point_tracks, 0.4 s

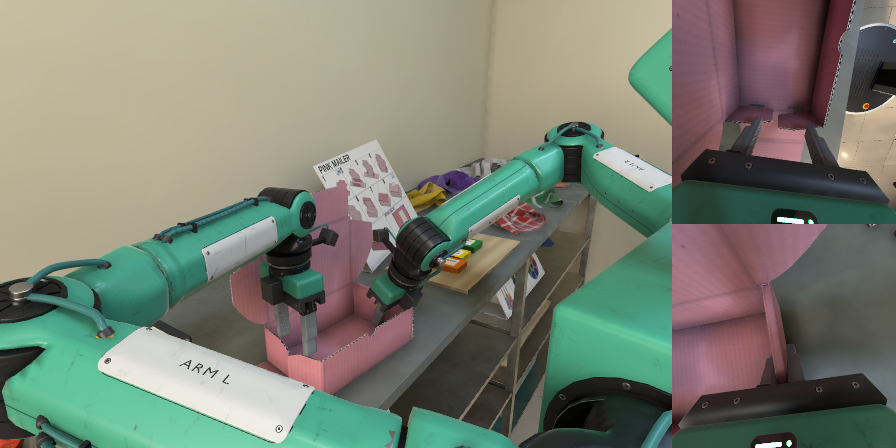R 88 186 919, -29 73 62, 73 -25 64, 10. L -64 181 738, 5 95 31, 62 21 -75, 64. Base. Camera 501, -4 -94 -33
0: (402.1, 276.4, 0.845)
1: (374.3, 319.0, 0.909)
2: (384.2, 313.4, 0.928)
10: (288.9, 266.9, 0.700)
11: (310.5, 346.8, 0.706)
12: (281.2, 326.0, 0.769)
base: (0.000, 0.000, 0.000)

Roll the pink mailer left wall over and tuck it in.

0: (402.4, 282.0, 0.845)
1: (375.1, 321.2, 0.916)
2: (381.8, 317.3, 0.928)
10: (264.2, 275.8, 0.657)
11: (297.5, 352.3, 0.682)
12: (247.6, 343.6, 0.710)
